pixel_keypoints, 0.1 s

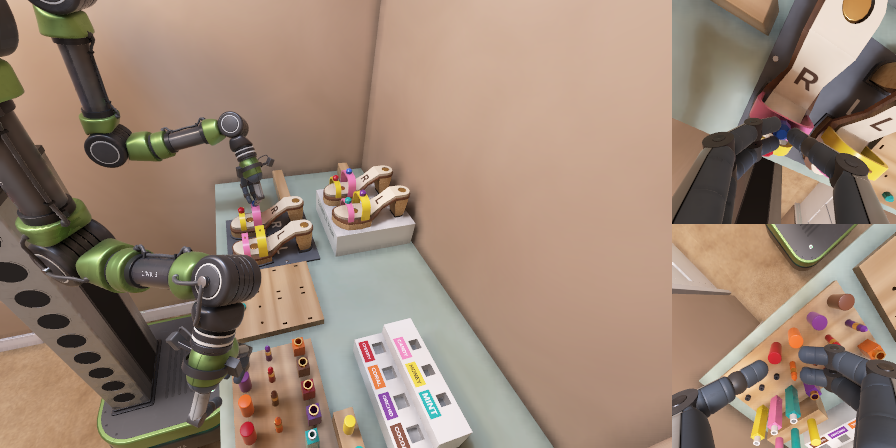R -194 293 555, -5 76 65, 32 -60 73, 28, tips 0 -24 129, 12 22 130, -12 22 131. L -264 -77 1025, -5 76 65, 64 52 -56, 6, tips 0 12 144, 12 -12 146, -12 -11 146. Base. Camera 1539, 5 -76 -64

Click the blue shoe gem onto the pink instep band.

R377697500383768500398727500t500500500i500500500m500500500 L414408487419459491417455485t500497499i500503499m500503499 B500500500
